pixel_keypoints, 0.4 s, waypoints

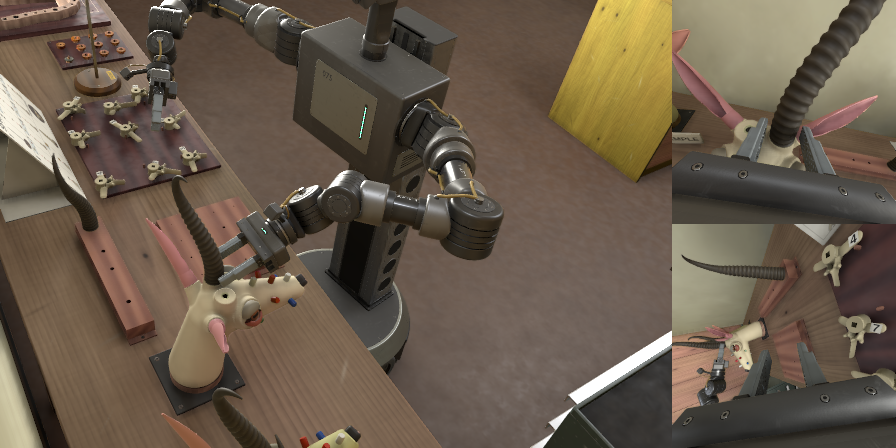R -452 -255 1615, 0 96 -27, -32 26 91, 37. L -215 84 1183, -82 53 -21, -54 -62 57, 45. Base. Camera 1162, 13 -72 -68

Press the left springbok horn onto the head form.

R324284500 L452490517392519525404554523 B500500500
